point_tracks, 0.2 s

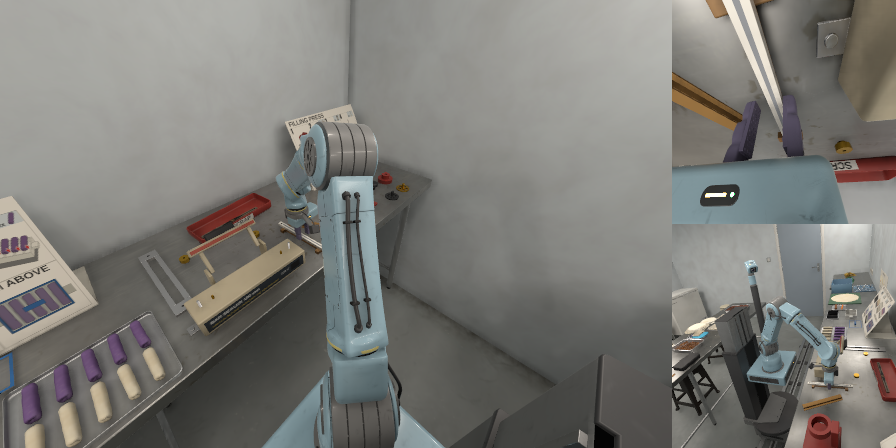R -118 37 801, 0 78 62, -63 49 -61, 28. Base. Camera 551, 0 -78 -62
0: (295.5, 204.0, 0.726)
1: (304.3, 230.5, 0.815)
2: (293.9, 238.0, 0.786)
base: (0.000, 0.000, 0.000)

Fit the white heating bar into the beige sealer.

0: (295.4, 203.9, 0.726)
1: (301.4, 232.7, 0.807)
2: (297.0, 235.8, 0.795)
